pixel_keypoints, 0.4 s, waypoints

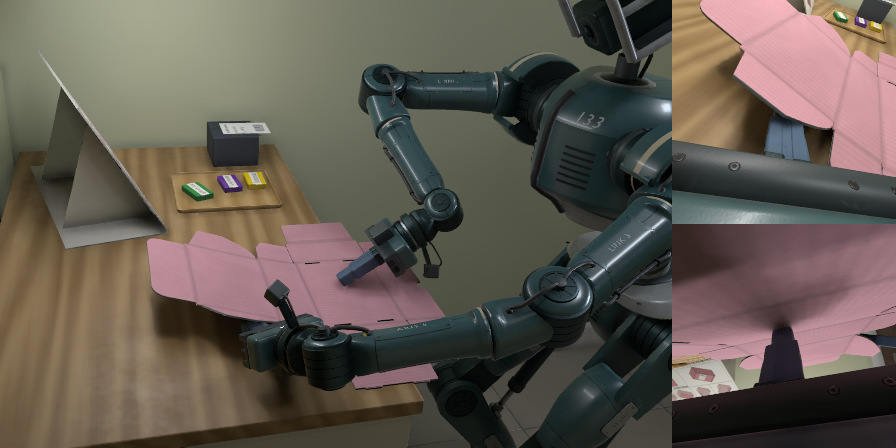R 16 93 1288, -83 56 2, 27 43 -86, 0. L -128 157 1097, -57 -7 82, 81 -20 55, 0. Base. Camera 1464, 7 -90 -44

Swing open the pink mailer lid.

R563530506507586509510595509 L456665497420641497408645497 B500500500
